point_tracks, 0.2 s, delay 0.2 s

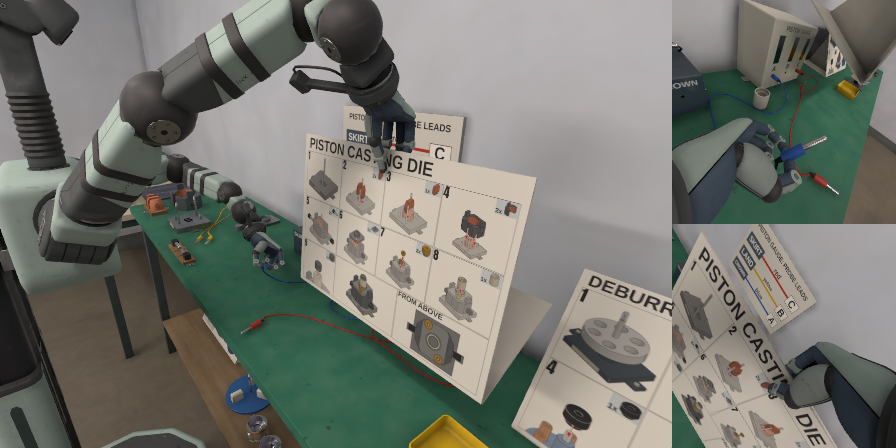R 74 -89 549, 5 91 42, 62 -36 70, 0, tips 13 32 104, 18 42 106, 3 40 103, -10 38 101. L -181 120 951, -7 76 -65, -93 -29 -23, 3, tips 14 -28 90, 17 -49 91, 5 -38 52, -8 -35 47. Base. Camera 570, 0 -93 -38
0: (385.3, 76.9, 0.498)
1: (381.4, 164.8, 0.542)
2: (388.3, 161.5, 0.556)
3: (0.013, 0.032, 0.104)
4: (0.018, 0.042, 0.106)
5: (0.003, 0.040, 0.103)
6: (-0.010, 0.038, 0.101)
10: (273.4, 233.3, 1.029)
11: (260.7, 268.2, 0.949)
12: (269.2, 270.4, 0.954)
13: (0.014, -0.028, 0.090)
14: (0.017, -0.049, 0.091)
15: (0.005, -0.038, 0.052)
16: (-0.008, -0.035, 0.047)
base: (0.000, 0.000, 0.000)

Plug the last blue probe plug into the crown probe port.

0: (385.0, 75.8, 0.498)
1: (381.3, 163.9, 0.541)
2: (388.3, 160.6, 0.555)
3: (0.016, 0.070, 0.079)
4: (0.014, 0.016, 0.091)
5: (0.004, 0.029, 0.096)
6: (-0.009, 0.035, 0.099)
10: (271.6, 230.5, 1.067)
11: (271.8, 260.4, 0.977)
12: (278.1, 262.7, 0.988)
13: (0.017, -0.037, 0.086)
14: (0.017, -0.040, 0.087)
15: (0.005, -0.038, 0.053)
16: (-0.008, -0.036, 0.047)
